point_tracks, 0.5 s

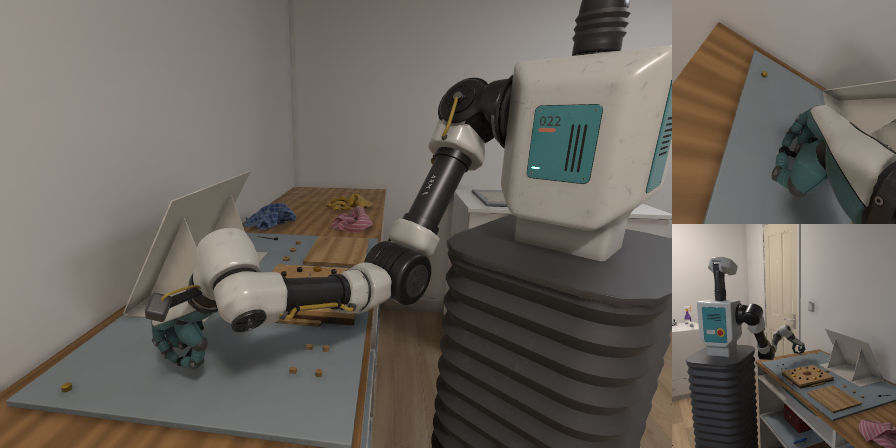R -248 226 589, -1 96 29, -89 -13 43, 4, tips 18 33 107, 18 59 108, 6 44 67, -10 41 60, -21 40 55. Base. Camera 434, 0 -96 -28
0: (171.6, 296.4, 0.555)
1: (186.1, 365.8, 0.584)
2: (175.6, 361.4, 0.594)
3: (0.018, 0.033, 0.107)
4: (0.018, 0.059, 0.108)
5: (0.006, 0.044, 0.067)
6: (-0.010, 0.041, 0.060)
7: (-0.021, 0.040, 0.055)
base: (0.000, 0.000, 0.000)

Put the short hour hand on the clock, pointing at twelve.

0: (169.5, 281.1, 0.540)
1: (185.4, 351.0, 0.575)
2: (171.5, 351.5, 0.573)
3: (0.018, 0.034, 0.106)
4: (0.019, 0.055, 0.106)
5: (0.006, 0.044, 0.068)
6: (-0.010, 0.042, 0.059)
